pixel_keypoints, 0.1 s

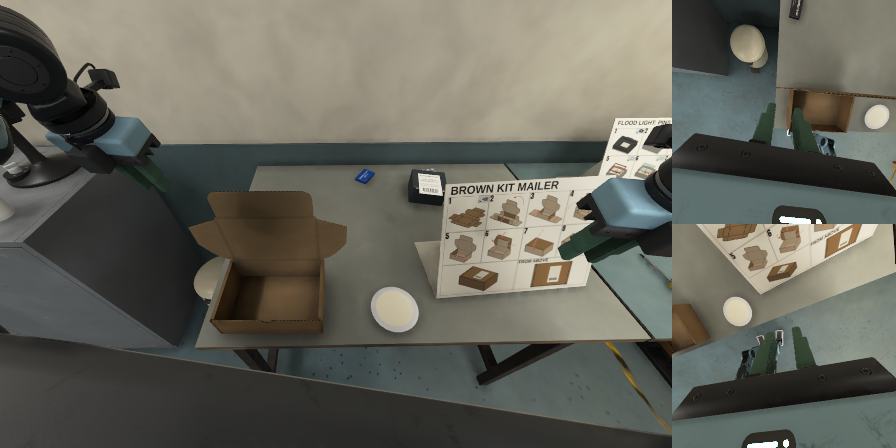R 346 39 350, 1 54 84, 99 10 -8, 24. L -317 -72 434, 4 47 88, 99 10 -9, 24. Base. Head 8 47. Camera 1419, 0 -68 -73

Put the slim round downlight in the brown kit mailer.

R842461499727537500760542500 L256354499330439499306435499 B491500531
